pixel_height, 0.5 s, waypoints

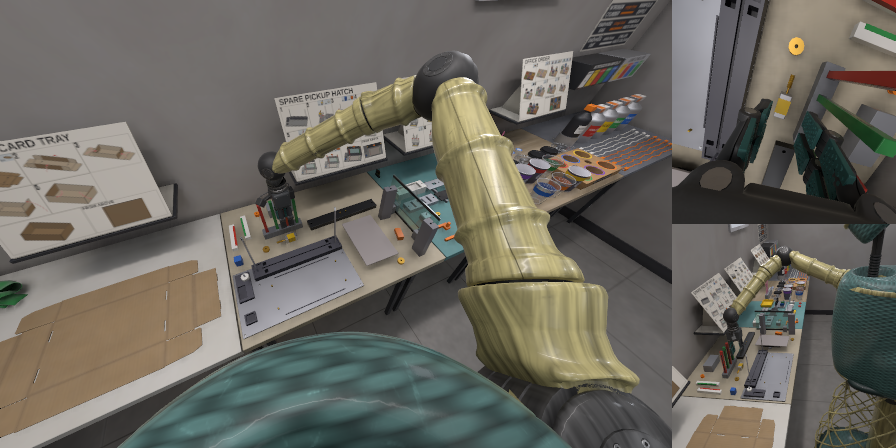R -195 624 587, 0 100 -1, -44 0 90, 40. Base. Head -11 48. Camera 759, 0 75 67, 100 0 0

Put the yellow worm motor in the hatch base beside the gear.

R286223105503499496500 B500500500
